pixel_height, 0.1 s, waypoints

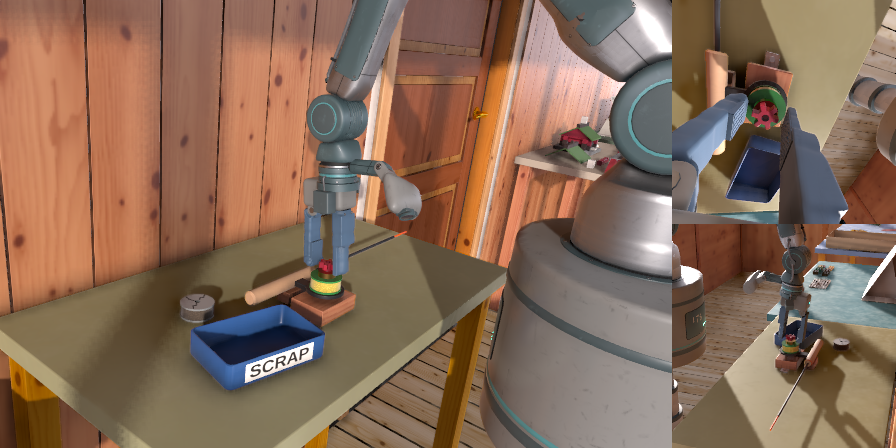R 44 372 873, 11 99 -10, 76 -15 -63, 45. Camera 466, 3 32 95, 99 -11 0

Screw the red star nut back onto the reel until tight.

R340263095500422500500
